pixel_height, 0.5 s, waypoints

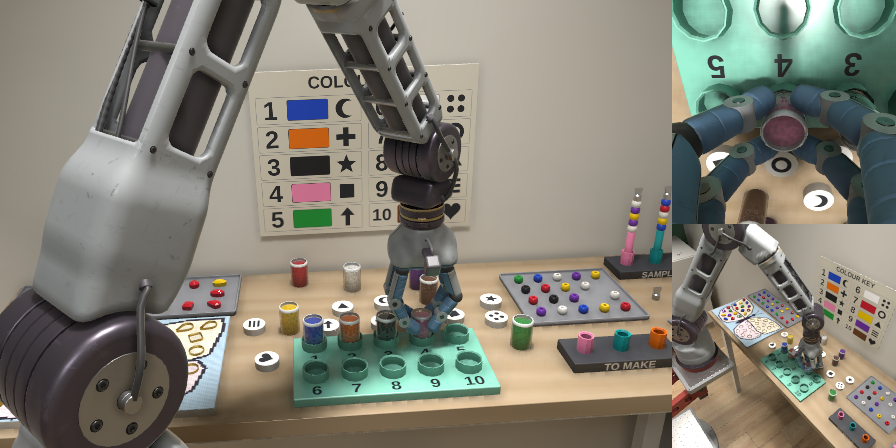R 110 484 787, 2 100 0, -100 2 -7, 9, tips 18 -12 146, 18 12 146, -18 12 146, -18 -11 146. Camera 537, -1 39 92, 100 3 0

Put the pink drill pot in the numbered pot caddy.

R420316053501499501512t500494500i500508500m500507500r500492500
